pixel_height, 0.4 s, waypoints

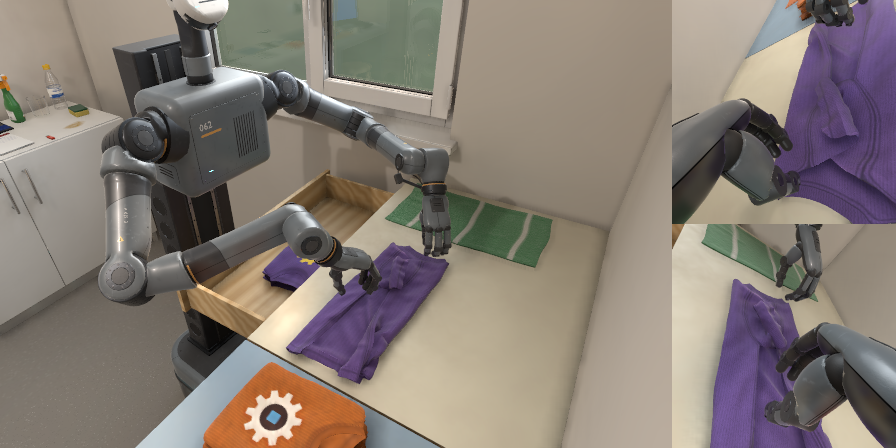R 28 698 756, 4 100 1, 91 -4 41, 37, tips 17 20 124, 26 73 125, 6 74 125, -15 74 121. L 232 717 926, -1 100 1, -8 -1 100, 27, tips 17 -27 123, 26 -69 124, 6 -72 124, -15 -74 121. Base. Camera 911, -1 57 82, 100 2 0

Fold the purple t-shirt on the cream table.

R373258214499451503499t500501500i500500500m500500500r500500500 L433245197499556501510t500507501i500495501m500497501r500500500 B500500500
